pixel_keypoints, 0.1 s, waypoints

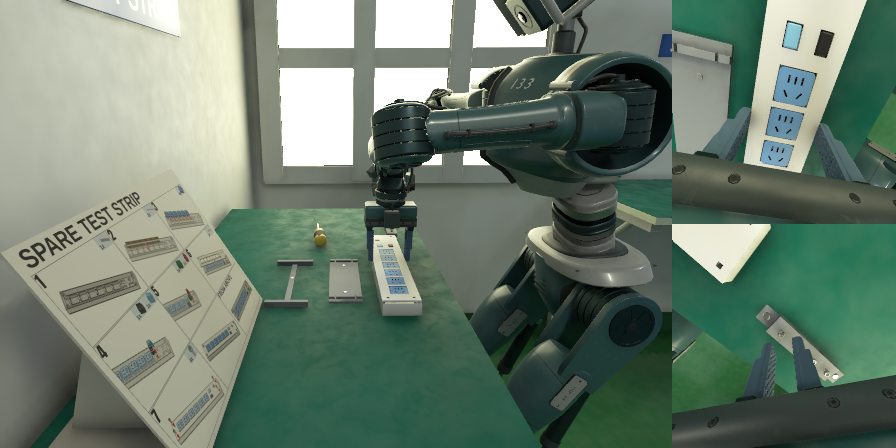R 158 -25 1230, 1 96 29, -84 -15 52, 20. L 120 70 995, 0 95 30, 100 0 0, 71. Base. Camera 402, 0 -96 -30

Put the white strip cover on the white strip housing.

R556424499 L553468500569545500533545500 B500500500
